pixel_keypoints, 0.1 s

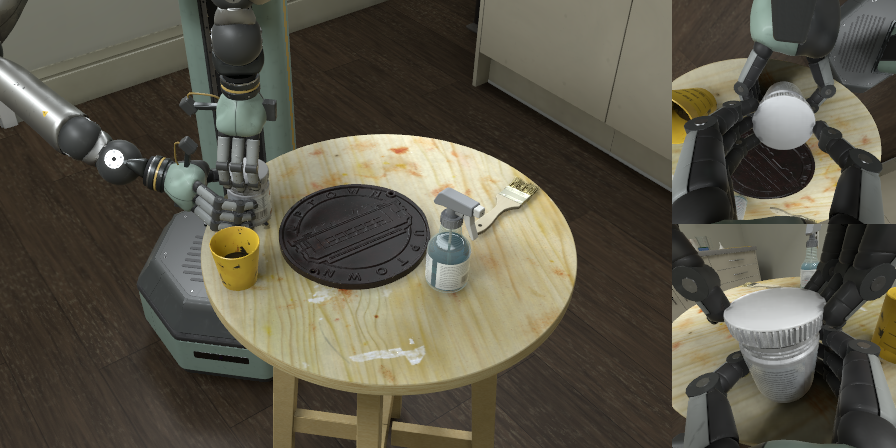R -142 -39 1387, 96 28 -3, -21 64 -74, 59, tips 0 -41 144, 23 33 146, 0 36 147, -23 37 147. L -146 -92 1347, -1 76 65, 14 -64 75, 66, tips 0 42 145, 23 -36 147, 0 -42 147, -23 -34 146. Camera 1655, -2 -76 -65

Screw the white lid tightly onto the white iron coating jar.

R348435500421446496410482504t500529493i500483496m500480496r500481497 L407323500416396496406435505t500471493i500515498m500525496r500512498
